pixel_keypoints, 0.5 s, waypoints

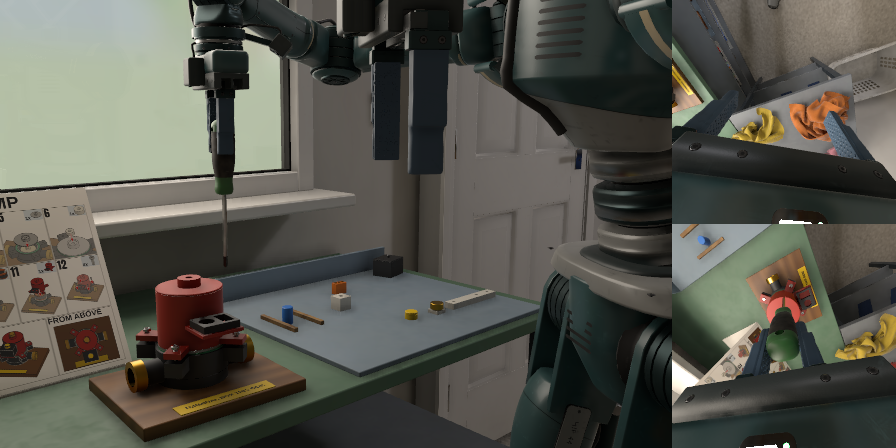R -156 -108 901, -1 99 17, 44 16 -88, 31. L 47 -52 465, 0 99 17, 13 17 -98, 110. Base. Camera 393, 0 -99 -17

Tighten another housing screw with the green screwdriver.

R367237446353380421386380472 L568130500 B500500500
